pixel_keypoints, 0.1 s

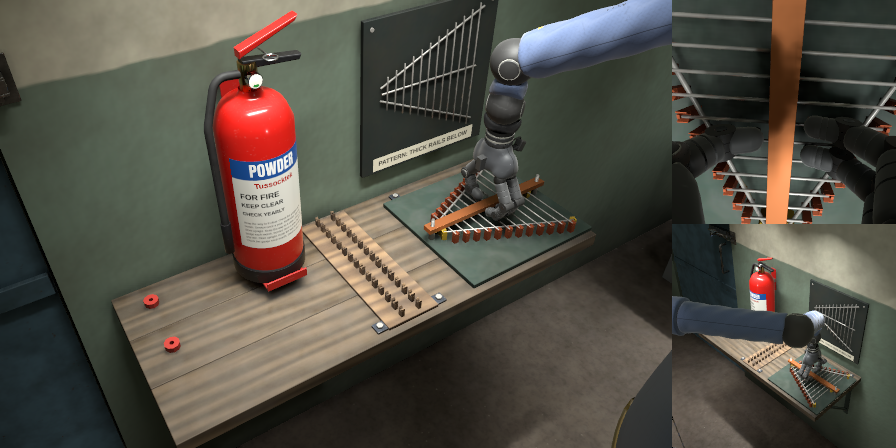R 348 -41 1441, 1 76 65, 52 55 -65, 35, tips 0 -30 158, 15 28 160, -15 28 160. Base. Camera 925, -2 -77 -63

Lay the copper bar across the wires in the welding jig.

R656407498639461500657481497t500499500i500501500m500500500 B500500500
